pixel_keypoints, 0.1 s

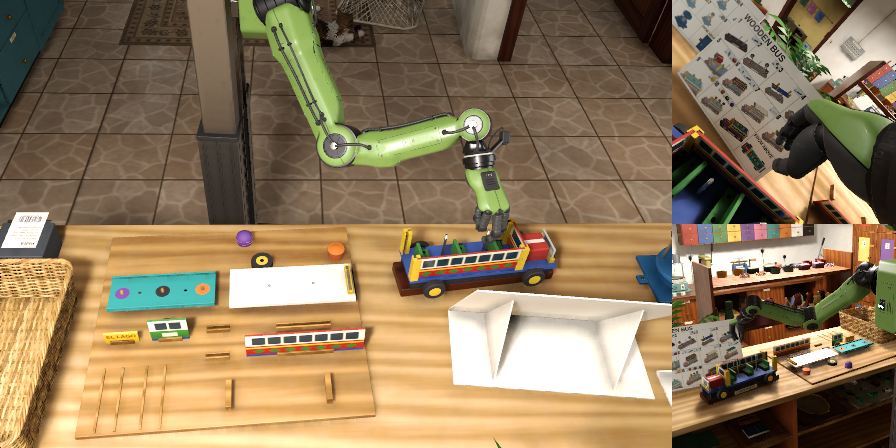R 313 14 1329, -9 78 62, 34 61 -71, 21, tips 15 29 125, 24 65 126, 6 65 126, -10 40 66. Base. Camera 1172, 4 -70 -72

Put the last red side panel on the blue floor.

R661439500643500498650516502t500500500i500500500m500500500r500500500 B498500499
